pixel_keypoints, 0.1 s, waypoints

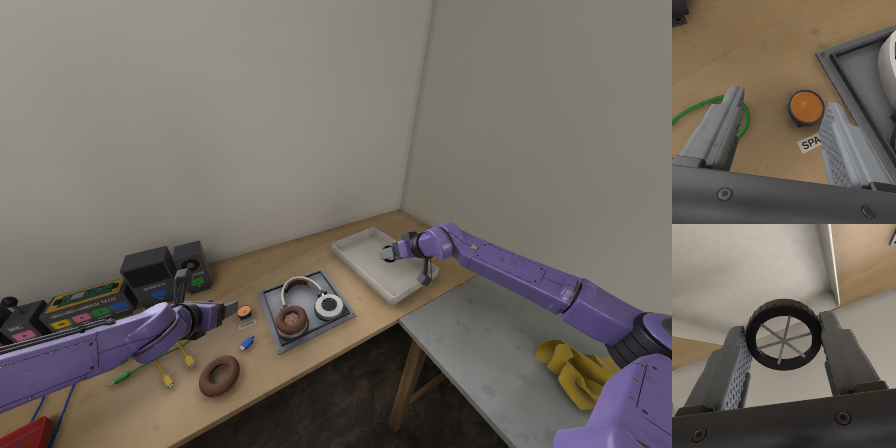R 176 95 718, -40 26 88, -90 5 -43, 54. L -301 215 587, 5 16 99, 100 3 -6, 60. Base. Camera 570, 0 -86 -51

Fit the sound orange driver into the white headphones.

R580533500561541497545544503 L375628567416614554388612555 B500500500
